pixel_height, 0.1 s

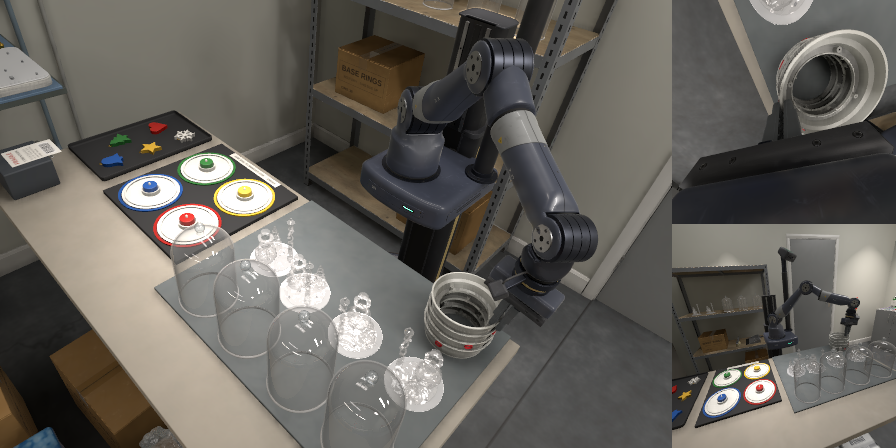R 346 654 520, -10 99 8, -71 -13 69, 4. Base. Camera 763, 5 65 76, 100 -8 0

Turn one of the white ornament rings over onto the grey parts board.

R500315122500500500496 B500500500
